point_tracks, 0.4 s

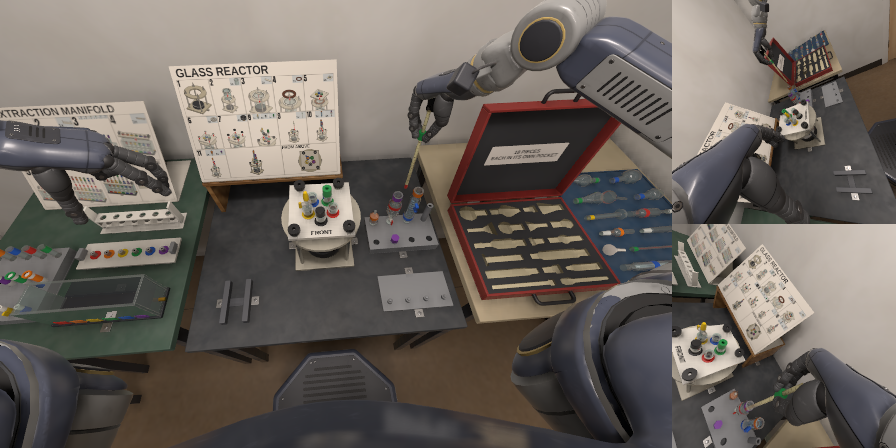R 170 -179 513, 0 54 84, -57 -69 44, 6, tips 15 35 124, 23 54 125, 7 58 125, -10 43 56, -22 41 51. L -322 -35 394, 0 54 84, -86 43 -27, 96, tips 15 11 123, 24 -105 124, 6 -105 125, -10 -40 66, -22 -39 59. Base. Camera 718, 0 -54 -84
0: (442.4, 68.4, 0.411)
1: (426.1, 135.3, 0.507)
2: (416.7, 128.3, 0.518)
3: (0.015, 0.035, 0.124)
4: (0.023, 0.054, 0.125)
5: (0.007, 0.058, 0.125)
6: (-0.010, 0.043, 0.056)
7: (-0.022, 0.041, 0.051)
10: (47.3, 134.8, 0.293)
11: (78.1, 216.4, 0.378)
12: (161.5, 185.0, 0.410)
13: (0.015, 0.011, 0.123)
14: (0.024, -0.105, 0.124)
15: (0.006, -0.105, 0.125)
16: (-0.010, -0.040, 0.066)
17: (-0.022, -0.039, 0.059)
base: (0.000, 0.000, 0.000)

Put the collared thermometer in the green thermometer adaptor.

0: (373.4, 48.6, 0.380)
1: (368.6, 123.1, 0.477)
2: (361.8, 117.5, 0.486)
3: (0.017, 0.051, 0.118)
4: (0.022, 0.047, 0.122)
5: (0.006, 0.050, 0.121)
7: (-0.021, 0.041, 0.051)
10: (47.1, 134.6, 0.293)
11: (78.1, 216.3, 0.378)
12: (161.4, 184.9, 0.410)
14: (0.024, -0.105, 0.125)
16: (-0.010, -0.040, 0.065)
17: (-0.021, -0.039, 0.059)
